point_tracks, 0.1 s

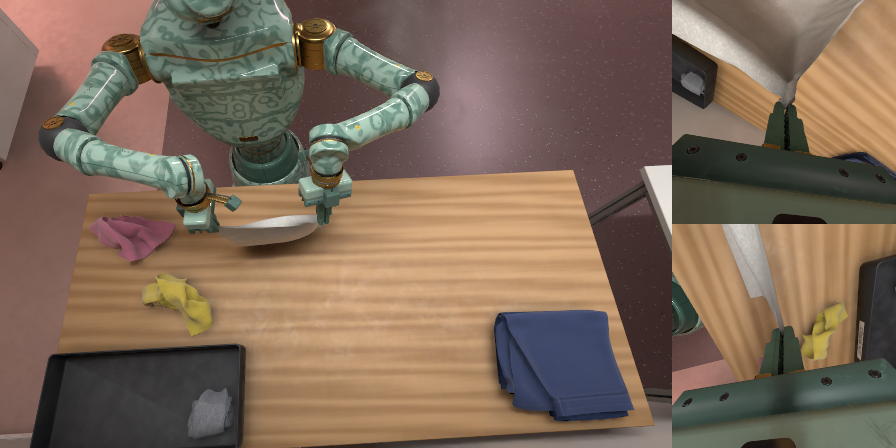R -291 5 900, 1 46 89, 5 89 -46, 2. L -31 -13 906, -8 70 71, 91 -24 33, 3. Base. Camera 1108, 0 -36 -93
0: (195.8, 199.4, 0.793)
1: (213.4, 221.0, 0.905)
2: (212.5, 229.4, 0.894)
10: (325.0, 178.6, 0.821)
11: (326.5, 216.4, 0.910)
12: (317.7, 218.7, 0.903)
base: (0.000, 0.000, 0.000)

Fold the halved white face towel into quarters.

0: (191.7, 189.8, 0.777)
1: (210.0, 212.8, 0.888)
2: (209.2, 220.8, 0.879)
10: (327.1, 169.4, 0.800)
11: (324.4, 207.5, 0.892)
12: (317.1, 210.0, 0.884)
